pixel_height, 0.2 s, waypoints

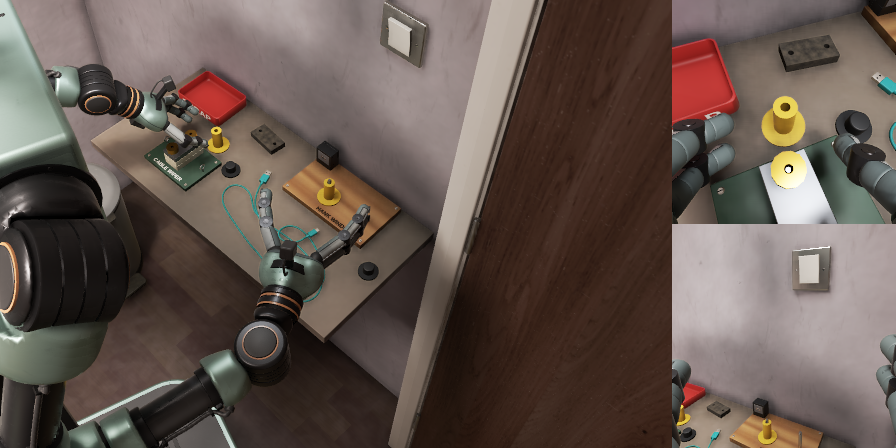R -12 860 653, 26 -7 96, 96 -4 -27, 126, tips 0 -75 146, 12 74 147, -12 74 147. L -264 1125 1057, 65 71 28, 40 0 -92, 68, tips 0 43 146, 12 -42 146, -12 -42 147. Base. Camera 1195, 2 81 59, 100 -2 0

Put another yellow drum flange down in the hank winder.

R313207335500501500500 L203130054500500500477t500488500i500512500m500513500 B500500500
